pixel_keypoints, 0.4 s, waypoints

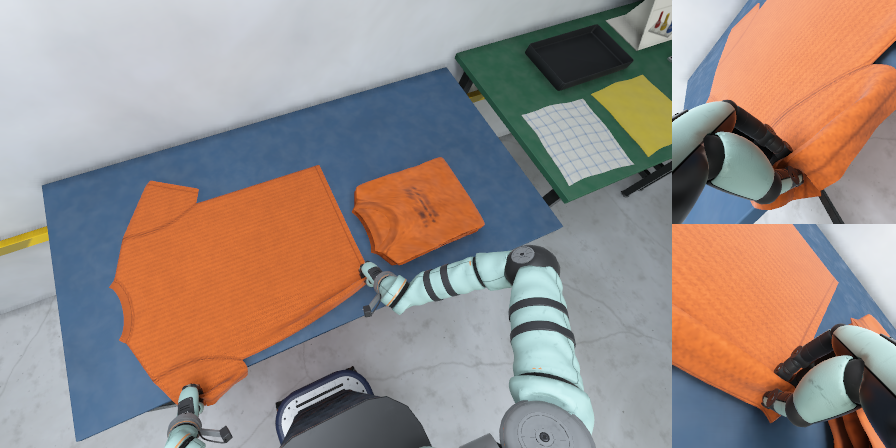R 87 160 1022, -6 41 91, -41 -84 35, 0, tips 14 35 103, 18 47 105, 2 47 104. L -330 425 863, -6 41 91, 40 84 -35, 0, tips 12 -35 103, 16 -47 105, 3 -45 103. Base. Camera 1821, 6 -41 -91

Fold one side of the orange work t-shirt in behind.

R541580486536604486532589489t503525487i499482492m502492496 L352786481370786483366774483t505476487i501518492m501507497 B500500500
